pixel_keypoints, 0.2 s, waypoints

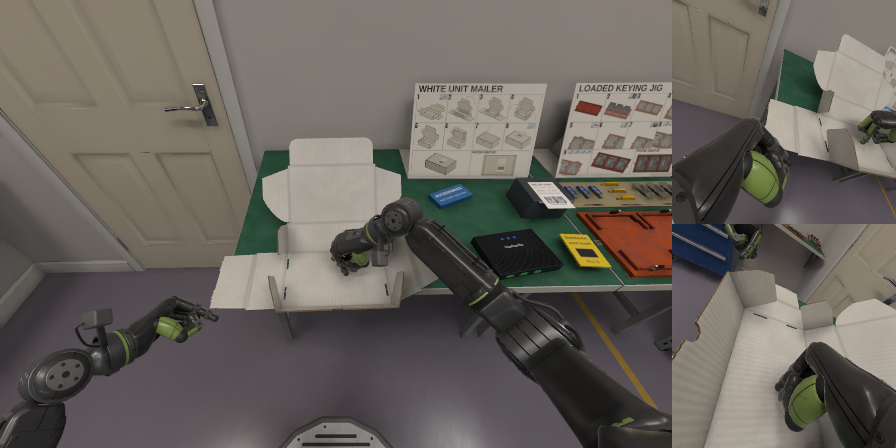R 24 118 670, -1 75 66, -94 -22 25, 0, tips 21 44 80, 18 45 124, 6 44 74, -10 40 66, -23 39 60. L -254 195 552, 82 26 50, 30 55 -78, 0, tips 21 -44 80, 17 -48 124, 6 -44 74, -10 -40 66, -22 -38 59. Base. Head 0 47. Camera 585, 0 -68 -73

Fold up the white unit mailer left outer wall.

R510522509514575507506571508t500501500i497513504m500500500r500500500l500500500 L300661523370659522370648522t501500501i500500500m500501500r500500500l500500500 B500500500
